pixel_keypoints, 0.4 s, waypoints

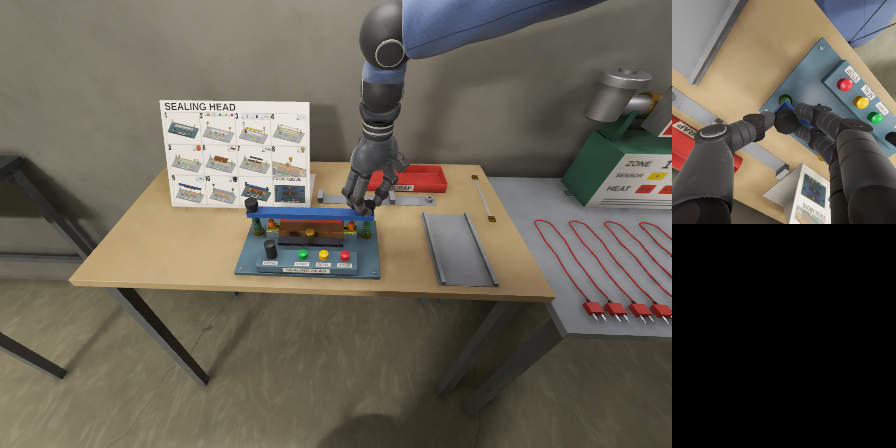R 84 -51 702, 1 72 69, -82 40 -42, 23, tips 0 -22 176, 15 22 177, -15 24 177. Base. Head -4 43. Camera 573, 0 -72 -69

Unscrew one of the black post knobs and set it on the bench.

R537402499532462501532473498t500513496i500495499m500493498 B500500500
